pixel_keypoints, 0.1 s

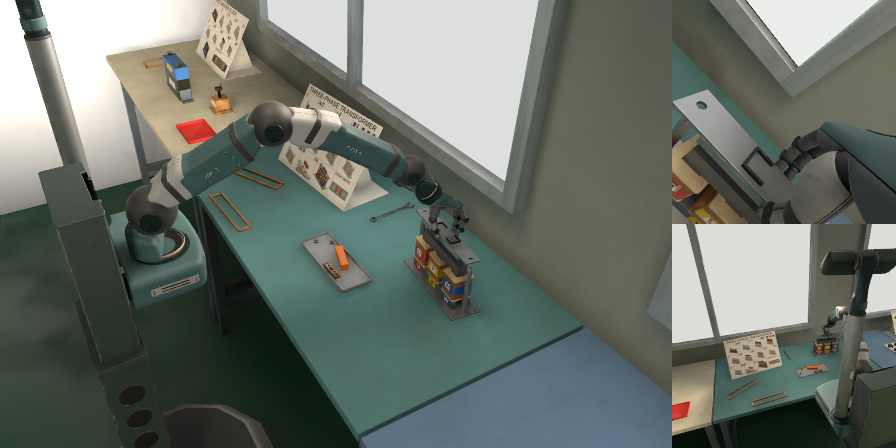R 290 23 1600, 7 88 46, 92 -23 30, 35, tips 16 22 124, 23 72 125, 7 72 125. Base. Camera 1994, -1 -81 -59

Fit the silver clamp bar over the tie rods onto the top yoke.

R609450500603514501616509499t501519495i499490498m500491497 B500500500
